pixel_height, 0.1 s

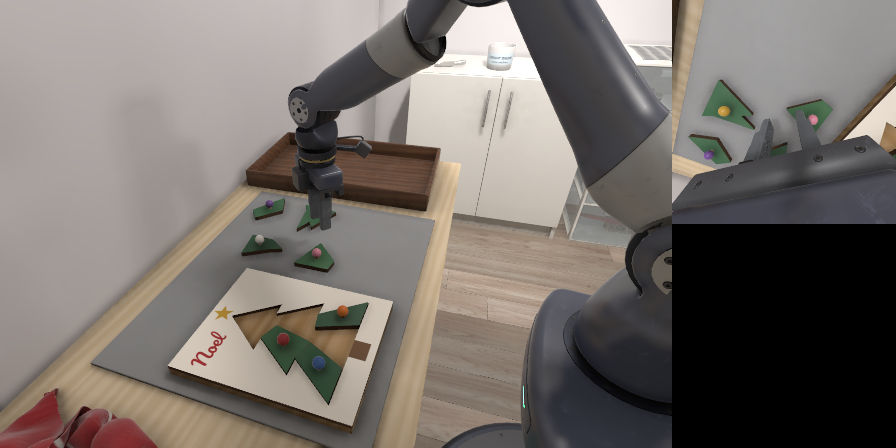R -40 438 669, 0 100 0, 45 0 -89, 34. Base. Camera 511, -1 56 83, 100 2 0

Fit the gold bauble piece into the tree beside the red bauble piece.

R316204073501500500500 B500500500
